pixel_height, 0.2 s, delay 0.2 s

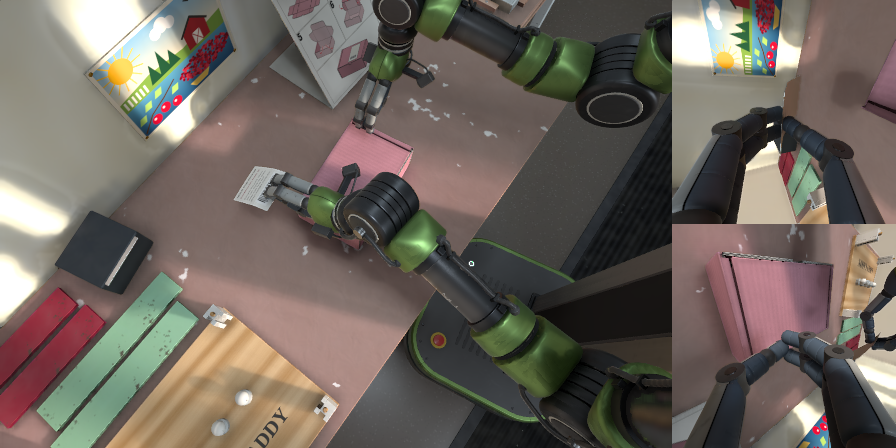R 34 700 435, -33 74 -58, -37 -67 -65, 0, tips 0 -4 144, 12 6 146, -12 6 146. L -122 658 277, -83 35 44, 31 94 -17, 0, tips 0 6 145, 12 -8 146, -12 -7 147. Base. Camera 826, -3 95 32, 100 3 0

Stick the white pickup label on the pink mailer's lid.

R366122125t500502499i500499499m500499499 L346164161501503501500t500493497i500507497m500507497 B500500500
